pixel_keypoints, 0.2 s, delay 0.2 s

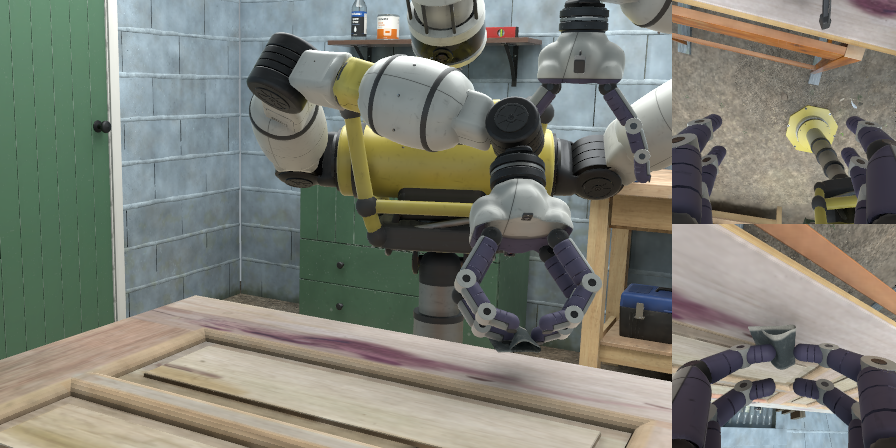R 268 163 1135, -4 92 -39, 100 3 -4, 24, tips 29 -24 211, 29 26 210, -29 26 211, -29 -26 211. L 434 -105 1461, -1 99 17, -95 -7 31, 202, tips 29 117 235, 29 -117 235, -29 -117 235, -29 117 235. Camera 1210, 2 -99 -17

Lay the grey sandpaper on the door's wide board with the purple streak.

R702589503693707502722709502t500500500i500499500m500500500r500500500 L740313500674409500800417500
